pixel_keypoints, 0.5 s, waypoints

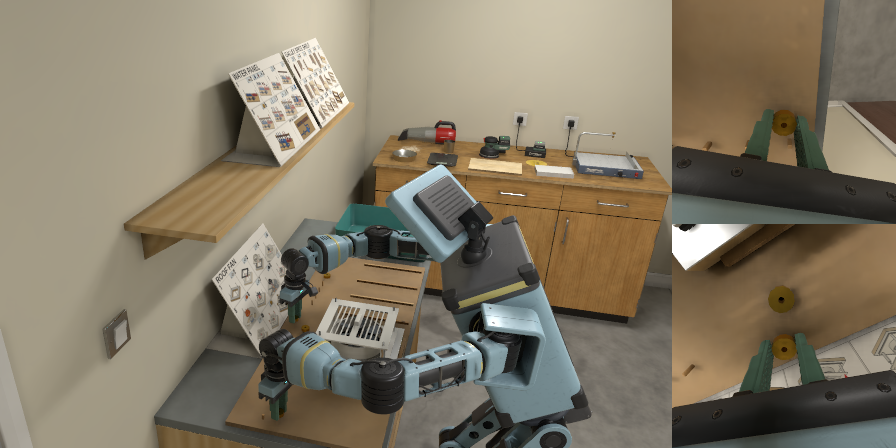R -138 311 1930, -3 91 41, -49 35 -80, 27. L -152 498 1530, -2 92 40, -49 34 -80, 25. Base. Camera 1141, 2 -91 -42

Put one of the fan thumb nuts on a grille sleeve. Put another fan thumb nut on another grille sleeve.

R464571487463616482464620492 L476675514475733520475726509
